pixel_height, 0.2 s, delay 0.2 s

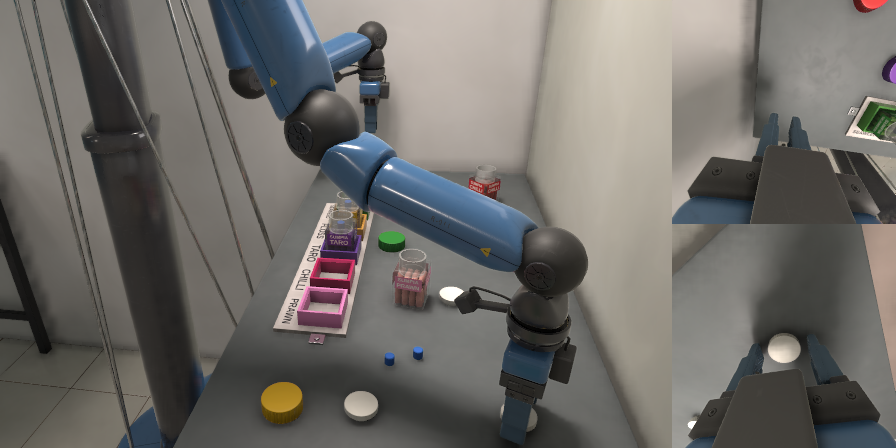R 223 522 489, -1 100 0, -50 0 -87, 64. L 82 398 1344, 0 100 0, -16 0 -99, 18. Base. Camera 541, -1 45 89, 100 2 0

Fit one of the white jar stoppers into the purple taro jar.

R518410019500500499466 L370126143 B500500500
